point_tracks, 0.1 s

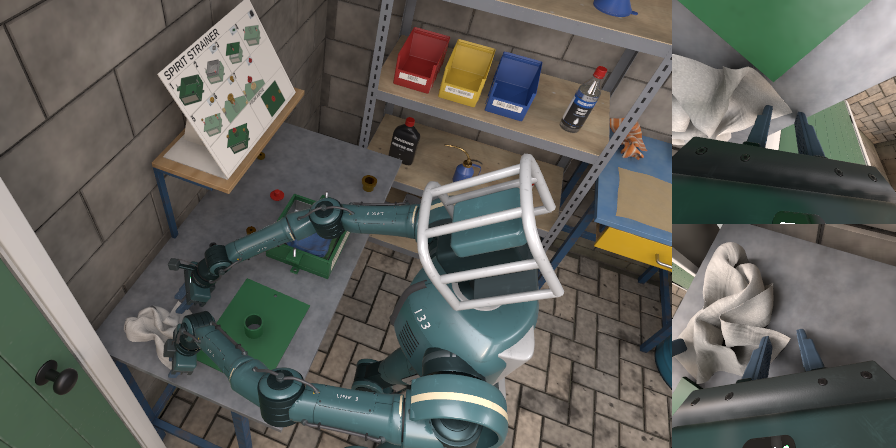R -430 217 1352, -62 61 49, -26 -76 60, 36. L -411 359 1239, -48 61 63, 17 77 -62, 32. Base. Camera 1228, 9 -64 -76
0: (200.5, 277.8, 1.293)
1: (180.0, 310.4, 1.335)
2: (178.6, 293.2, 1.369)
10: (186.3, 343.4, 1.163)
11: (172.4, 374.9, 1.223)
12: (173.1, 355.3, 1.255)
base: (0.000, 0.000, 0.000)

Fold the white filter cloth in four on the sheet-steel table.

0: (200.7, 278.4, 1.295)
1: (180.1, 311.0, 1.338)
2: (178.8, 293.8, 1.371)
10: (186.5, 344.0, 1.165)
11: (172.6, 375.4, 1.225)
12: (173.3, 355.8, 1.257)
